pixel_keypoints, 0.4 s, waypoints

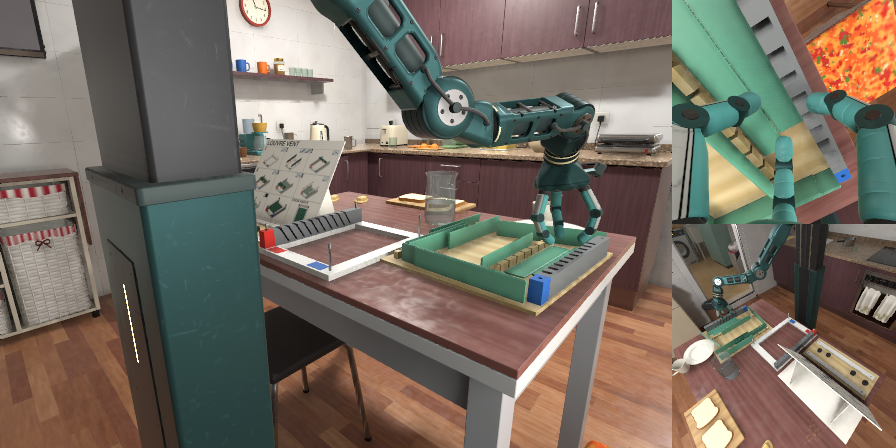R 465 21 767, 14 98 14, -31 17 -93, 48, tips 0 -33 153, 28 16 153, -28 16 153. Base. Camera 322, -2 -96 -26

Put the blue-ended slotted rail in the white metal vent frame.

R733442494732524489739535497t500500500i500500500m500500500 B500500500
